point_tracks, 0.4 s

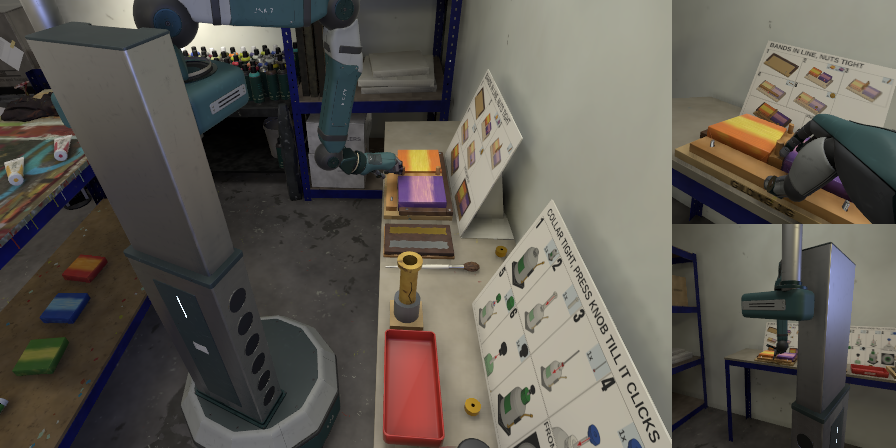R 163 -150 1234, 38 33 86, 92 -22 -32, 21, tips 16 23 124, 15 72 125, 7 45 63. Base. Camera 735, -6 -77 -64
0: (377.8, 153.8, 1.130)
1: (382.9, 174.5, 1.241)
2: (396.1, 170.9, 1.228)
3: (0.016, 0.023, 0.124)
4: (0.015, 0.072, 0.125)
5: (0.007, 0.045, 0.063)
base: (0.000, 0.000, 0.000)

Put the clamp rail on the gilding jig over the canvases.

0: (377.2, 152.5, 1.128)
1: (382.3, 173.4, 1.239)
2: (395.8, 169.7, 1.225)
4: (0.015, 0.072, 0.126)
